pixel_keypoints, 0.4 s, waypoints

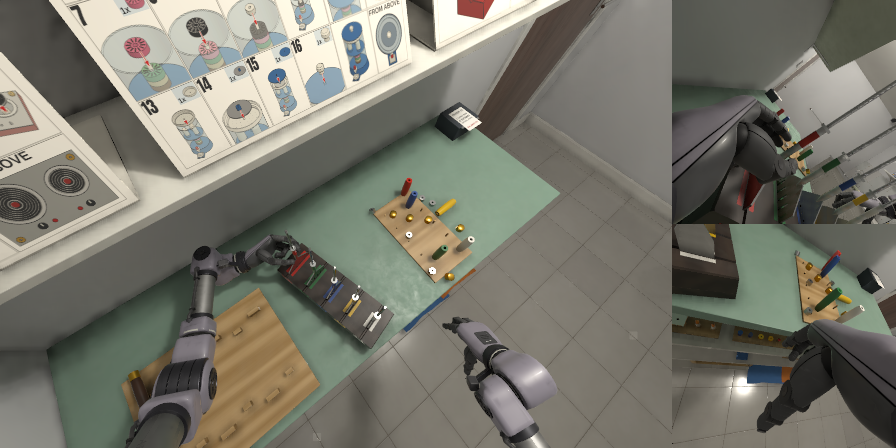R 331 333 705, 2 61 79, -14 -78 61, 94, tips 15 -12 123, 26 105 124, 5 88 124, -15 94 123, -39 98 105. L -124 89 752, 95 27 -15, -30 87 -39, 26, tips 15 -26 124, 22 -68 126, 5 -68 126, -11 -40 66, -27 -38 59. Base. Camera 851, 0 -44 -90

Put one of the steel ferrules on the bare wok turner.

R638663500627709509613655491m500456451r504445447l512439457 L419527500453557497460531502t500500500i500500500m500501500r500500500l500500499 B500500500
